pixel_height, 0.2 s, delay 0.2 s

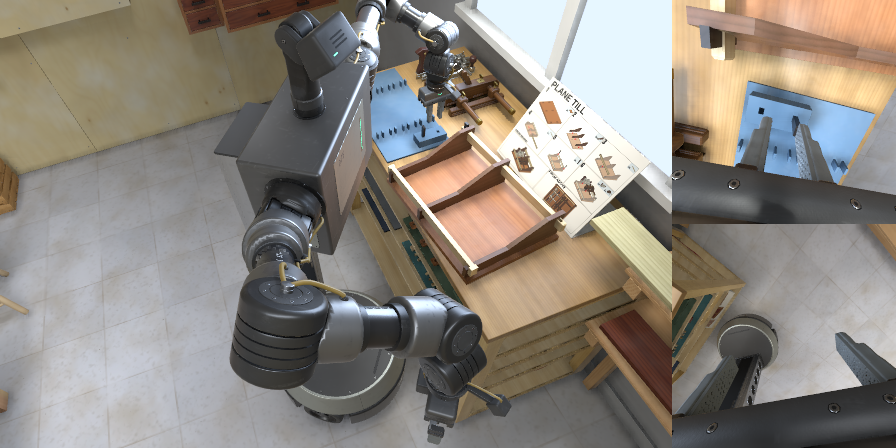R 107 876 255, 0 100 0, -30 0 -95, 110. L 242 1077 1277, 1 100 -2, -93 0 -36, 28. Base. Camera 1216, -7 79 61, 100 9 0

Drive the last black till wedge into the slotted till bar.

R439403341 L424116132501503501500 B500500500
